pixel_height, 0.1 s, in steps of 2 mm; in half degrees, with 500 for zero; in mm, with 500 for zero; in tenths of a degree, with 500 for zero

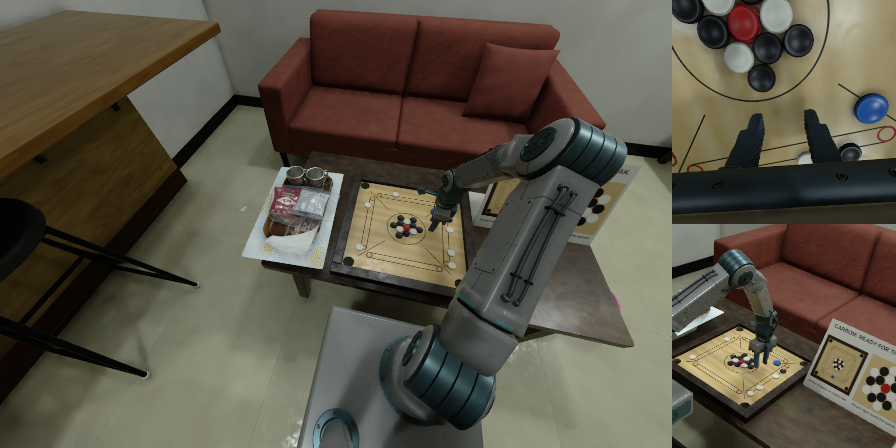R 367 730 518, 0 100 0, 37 1 93, 38. Base. Camera 1265, 0 82 58, 100 0 0

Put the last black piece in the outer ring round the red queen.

R442219267500518500500 B500500500
